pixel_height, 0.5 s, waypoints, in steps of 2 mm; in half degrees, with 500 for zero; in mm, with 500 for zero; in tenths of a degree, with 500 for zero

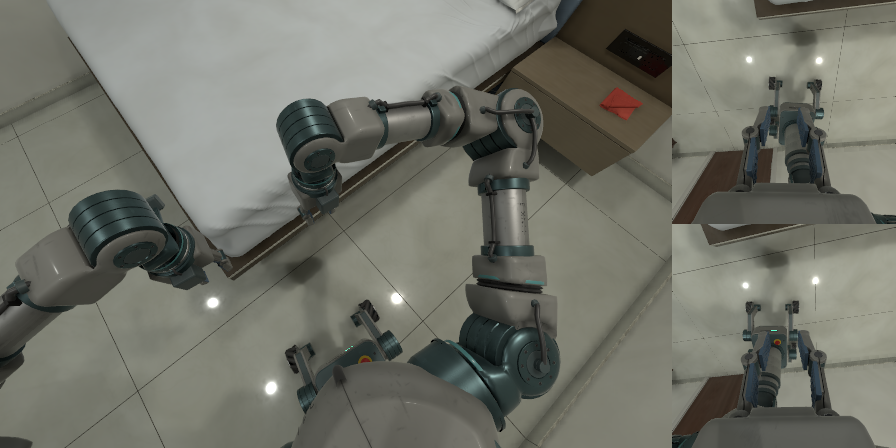R -34 480 209, -1 100 -1, 85 1 53, 36. L -226 481 93, 1 100 0, 85 -1 53, 36. Base. Camera 1370, 0 93 36, 100 0 0

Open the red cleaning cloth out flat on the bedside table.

R317211445500500500500 L211269444500500500500 B483471474
